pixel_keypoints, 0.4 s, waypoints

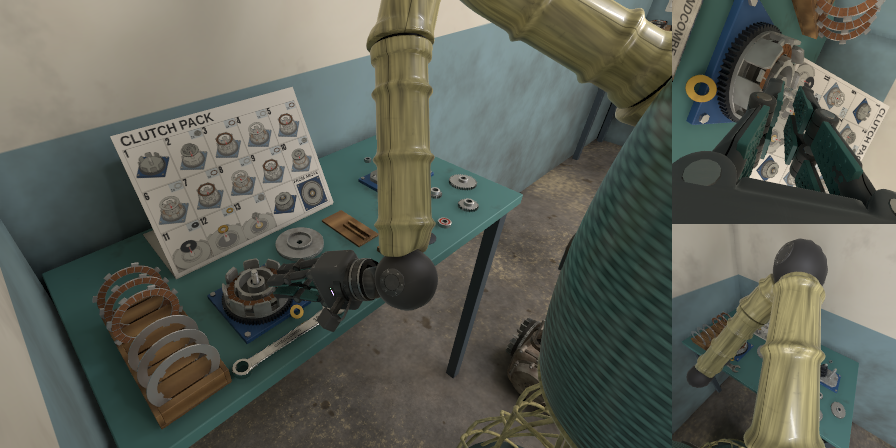R -87 98 709, -80 9 59, -39 -83 -39, 13. Base. Camera 597, -1 -80 -60

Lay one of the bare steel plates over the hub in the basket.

R439553390414605419399576437 B500500500
